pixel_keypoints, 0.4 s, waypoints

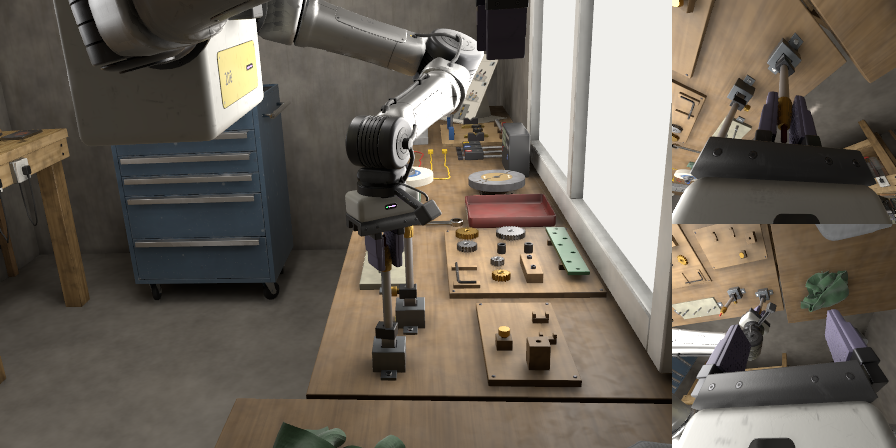R 182 -201 746, 7 94 33, -10 33 -94, 94. L 72 49 988, 7 94 33, -92 19 -34, 17. Camera 555, -7 -94 -33

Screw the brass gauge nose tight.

R662100500 L544431500531548510564548489
